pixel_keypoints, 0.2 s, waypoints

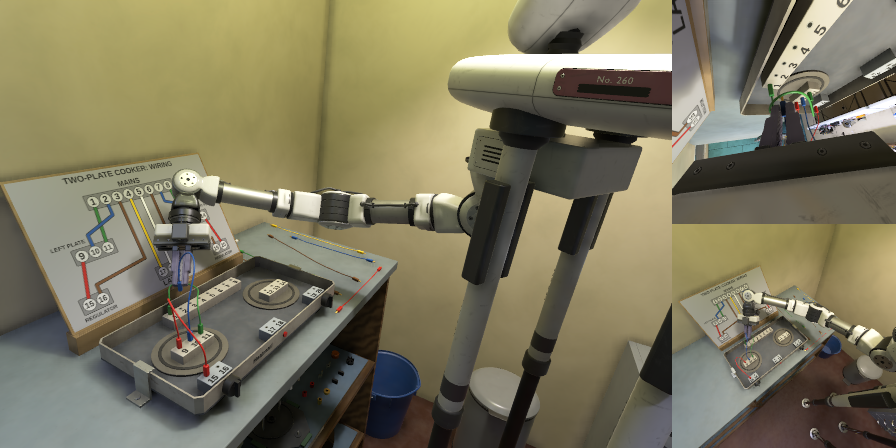R -329 119 813, 8 93 -37, 98 -1 19, 7. Base. Camera 539, 9 -93 -35

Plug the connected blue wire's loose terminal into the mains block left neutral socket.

R349519514339596511349596510 B500500500
